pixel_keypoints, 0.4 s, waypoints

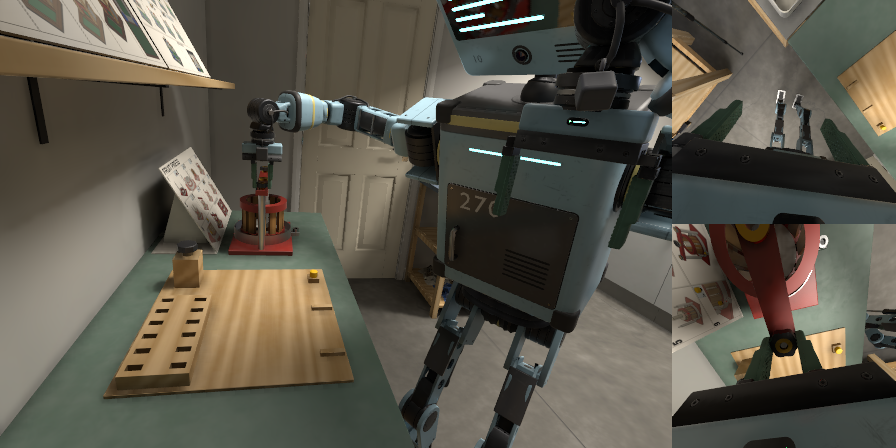R -221 -119 1060, -8 94 33, 98 3 17, 33. L 249 -6 403, -8 94 34, -69 -30 66, 110. Base. Camera 494, 8 -94 -34

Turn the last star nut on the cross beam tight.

R425378500420437513432441488 L749327500 B500500500
